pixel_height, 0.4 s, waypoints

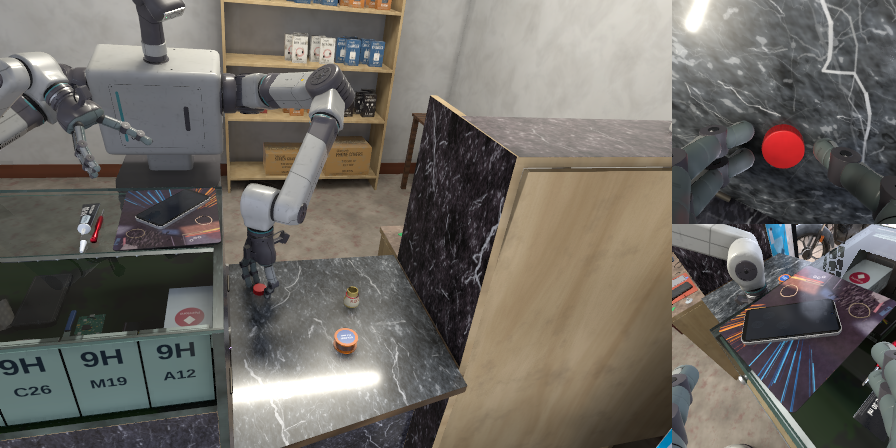R -431 401 891, 76 60 -26, -41 13 -90, 126, tips 0 -75 146, 12 74 147, -12 74 147. L -123 705 846, 0 100 0, 68 0 -74, 44, tips 0 31 145, 12 -31 146, -12 -30 146. Camera 721, 5 51 86, 100 -9 0

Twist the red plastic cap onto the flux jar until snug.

R119153320 L259286016500500500488t500493500i500507500m500507500
